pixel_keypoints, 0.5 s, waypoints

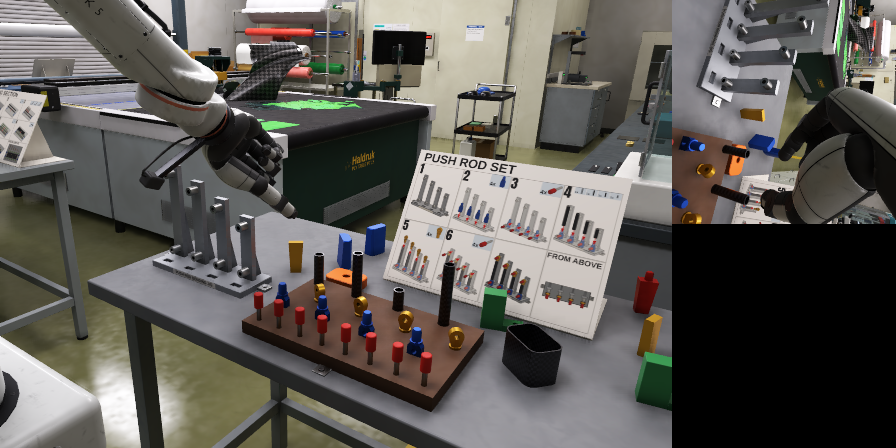R -95 -33 878, 66 60 45, -39 -24 89, 25, tips 21 34 177, 22 99 178, 9 62 105, -14 57 94, -31 55 85. Base. Camera 462, 2 -94 -33

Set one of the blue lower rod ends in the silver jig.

R407510503450559561433552537t500500500i500500500m500500500r500500500l500501499 B500500500
